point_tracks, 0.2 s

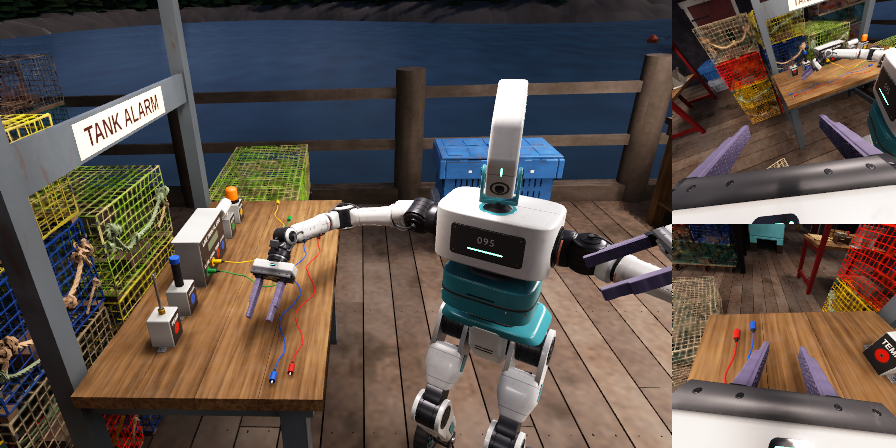R -220 264 1359, -24 87 -44, -95 -11 30, 54. L 501 97 895, -85 38 38, 25 -34 91, 128. Base. Camera 912, -4 -90 -43
0: (271.1, 276.5, 1.412)
1: (270.4, 316.7, 1.348)
2: (247.3, 312.5, 1.371)
10: (669.1, 252.0, 0.850)
11: (589.4, 258.5, 0.962)
12: (609.4, 292.6, 0.828)
base: (0.000, 0.000, 0.000)

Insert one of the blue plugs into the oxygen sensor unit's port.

0: (271.6, 280.7, 1.398)
1: (273.5, 321.2, 1.334)
2: (249.3, 318.0, 1.352)
10: (669.1, 251.9, 0.850)
11: (589.5, 258.3, 0.962)
12: (609.4, 292.4, 0.828)
